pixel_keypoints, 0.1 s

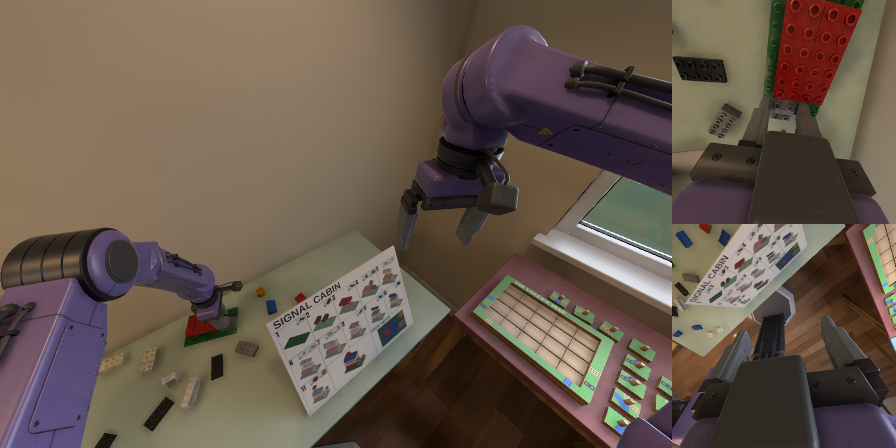R 158 20 362, 0 76 65, 99 -7 9, 94. L -375 311 733, 0 75 66, -27 -63 73, 36. Base. Camera 770, 0 -76 -65

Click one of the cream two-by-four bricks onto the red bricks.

R623415499 L348611447368629454361655449
